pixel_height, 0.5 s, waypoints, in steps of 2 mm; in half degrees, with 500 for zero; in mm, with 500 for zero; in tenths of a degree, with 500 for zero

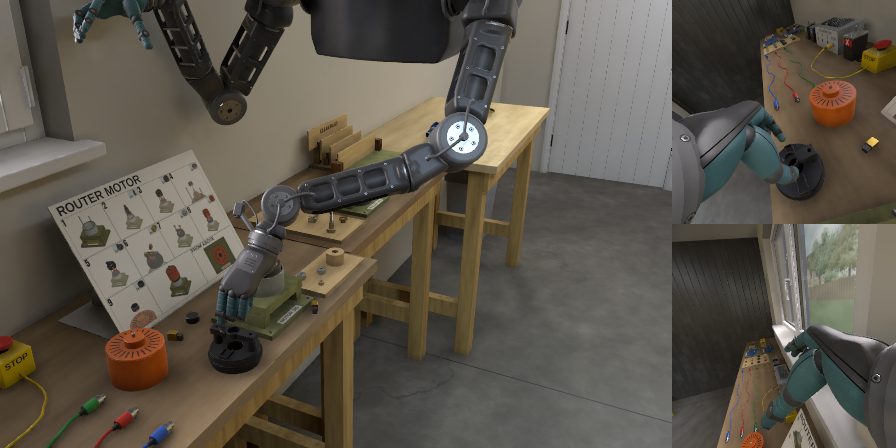R -412 147 1219, 19 66 -72, -82 -29 -49, 96, tips 15 -12 123, 21 106 124, 4 106 125, -13 107 122. L -193 617 987, -20 98 7, 36 0 93, 29, tips 15 -16 125, 15 -77 125, 6 -44 74, -10 -40 66. Base. Camera 1548, 0 40 92, 100 1 0

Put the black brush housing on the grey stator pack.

L233330452500500500499t500501500i500500500m500500500r500500499 B499500500
